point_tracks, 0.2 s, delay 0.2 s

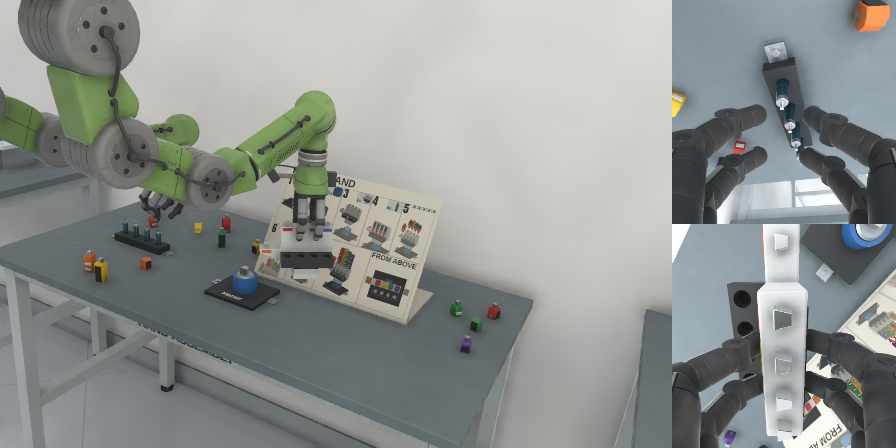R -62 17 1283, -9 93 35, -18 -36 92, 23, tips 18 -18 145, 18 20 145, -18 20 145, -18 -19 145. L -455 -32 1563, -35 75 56, -68 20 -70, 26, tips 18 21 147, 18 -21 147, -18 -21 147, -18 21 147. Base. Camera 1442, 9 -93 -35
0: (309.9, 176.9, 1.241)
1: (307.3, 234.7, 1.263)
2: (304.6, 227.2, 1.302)
3: (0.018, -0.018, 0.145)
4: (0.018, 0.020, 0.145)
5: (-0.018, 0.020, 0.145)
6: (-0.018, -0.019, 0.145)
10: (169.0, 174.0, 1.495)
11: (151.9, 212.2, 1.546)
12: (167.6, 208.9, 1.579)
13: (0.018, 0.021, 0.147)
14: (0.018, -0.021, 0.147)
15: (-0.018, -0.021, 0.147)
16: (-0.018, 0.021, 0.147)
base: (0.000, 0.000, 0.000)

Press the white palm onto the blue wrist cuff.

0: (264.4, 163.7, 1.304)
1: (258.8, 217.3, 1.335)
2: (264.5, 213.6, 1.360)
3: (0.018, 0.016, 0.124)
4: (0.018, -0.027, 0.113)
5: (-0.018, -0.028, 0.113)
6: (-0.018, 0.027, 0.114)
10: (168.8, 173.9, 1.495)
11: (151.6, 212.2, 1.546)
12: (167.5, 208.8, 1.579)
